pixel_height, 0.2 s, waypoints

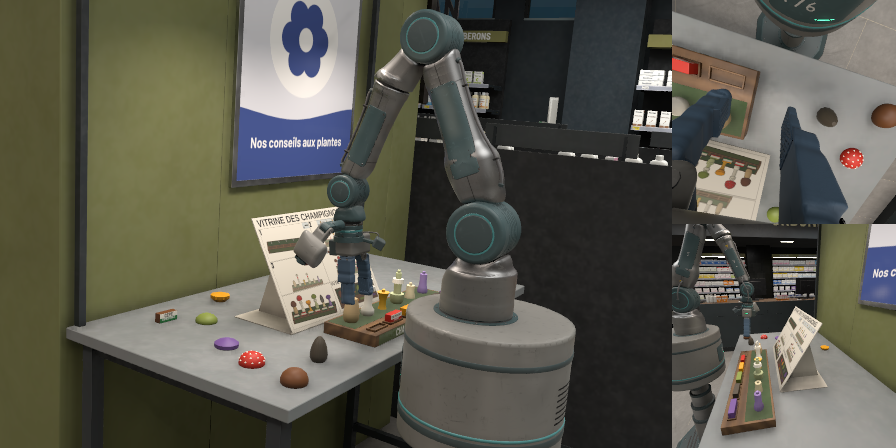R 62 445 1569, 8 100 -5, -56 1 -83, 63. Base. Camera 569, 1 17 98, 100 -7 0

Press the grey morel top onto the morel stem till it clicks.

R323309114495500498500 B500499500
